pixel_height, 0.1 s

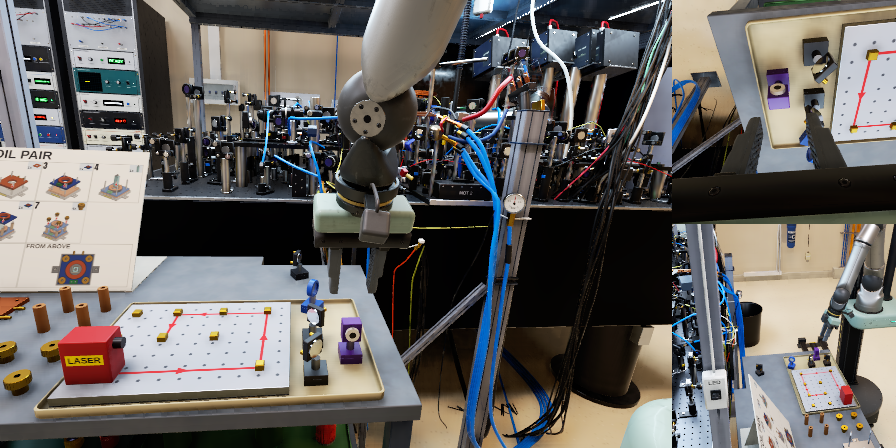R 31 194 414, -3 96 29, -99 0 -11, 40. Camera 334, 1 27 96, 100 -4 0

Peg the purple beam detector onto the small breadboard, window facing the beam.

R352284135
